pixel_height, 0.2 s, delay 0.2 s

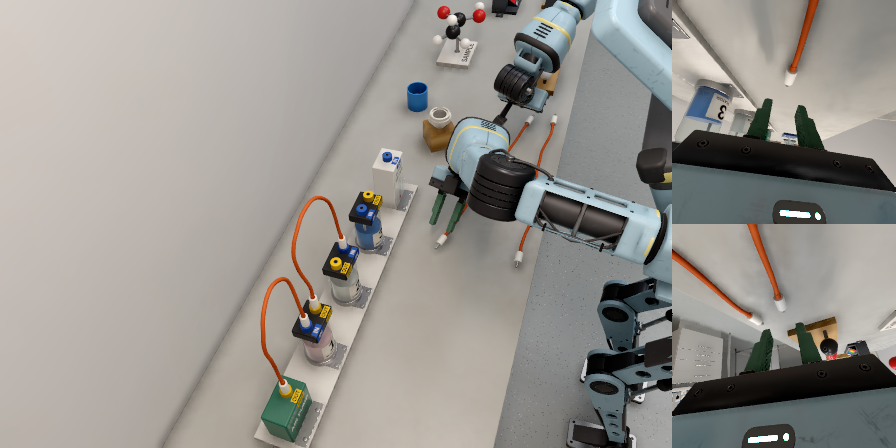R 392 1032 1222, 38 77 50, -80 1 59, 33. L 118 1035 847, -39 76 -52, 80 0 -60, 33. Base. Camera 1103, -9 76 64, 99 12 0

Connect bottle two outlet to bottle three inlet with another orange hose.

R529107062501500500500 L441224062500500500500
